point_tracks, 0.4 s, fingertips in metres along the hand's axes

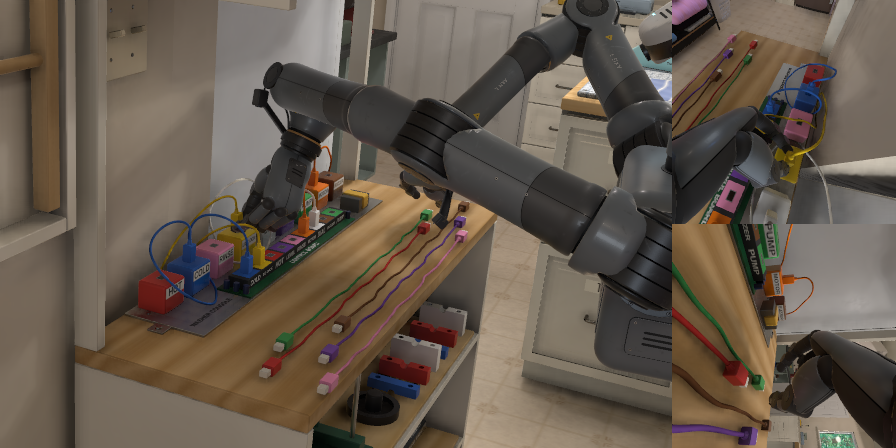R 167 -51 1807, 23 38 90, -78 -48 40, 17, tips 17 23 124, 26 70 125, 6 44 75, -13 40 67. L -147 -3 1554, -66 58 47, -17 -72 67, 0, tips 8 -37 122, 24 -57 124, 6 -45 63, -14 -43 57. Base. Camera 607, 8 -94 -34
0: (416.9, 166.2, 1.700)
1: (436.1, 199.6, 1.800)
2: (419.2, 189.8, 1.815)
3 thumb: (0.017, 0.023, 0.124)
4 index: (0.026, 0.070, 0.125)
5 middle: (0.006, 0.044, 0.075)
6 ring: (-0.013, 0.040, 0.067)
10: (290.2, 174.1, 1.498)
11: (239.7, 216.5, 1.561)
12: (241.0, 225.8, 1.548)
13 thumb: (0.008, -0.037, 0.122)
14 index: (0.024, -0.057, 0.124)
15 middle: (0.006, -0.045, 0.063)
16 ring: (-0.014, -0.043, 0.057)
base: (0.000, 0.000, 0.000)

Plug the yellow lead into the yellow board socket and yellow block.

0: (416.6, 166.4, 1.700)
1: (435.8, 199.8, 1.800)
2: (418.9, 190.0, 1.815)
4 index: (0.025, 0.070, 0.125)
6 ring: (-0.013, 0.040, 0.066)
10: (289.5, 175.2, 1.500)
11: (239.3, 217.6, 1.563)
12: (240.6, 226.9, 1.550)
13 thumb: (0.022, -0.064, 0.110)
14 index: (0.023, -0.032, 0.110)
16 ring: (-0.013, -0.043, 0.057)
